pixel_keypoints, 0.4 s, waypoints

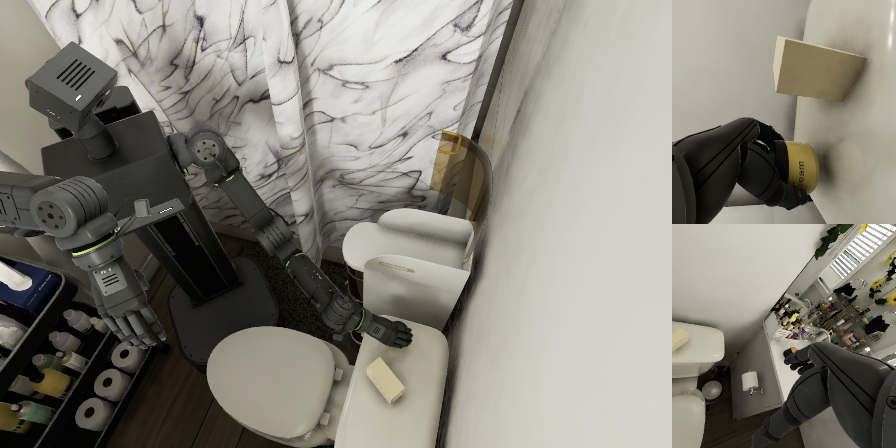R -298 139 648, 5 56 83, 46 72 -52, 81, tips 13 -10 103, 18 89 104, 3 90 105, -11 90 102, -24 88 86. L 171 309 1131, 60 15 78, -66 -46 60, 55, tips 12 -6 105, 17 -73 106, 4 -74 105, -10 -73 102, -23 -70 92. Camera 1894, -5 -56 -83

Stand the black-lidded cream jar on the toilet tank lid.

R278576500309589500323667500 L537669513550655508566675517t499477497i500512499m500508499r500503500l501500501
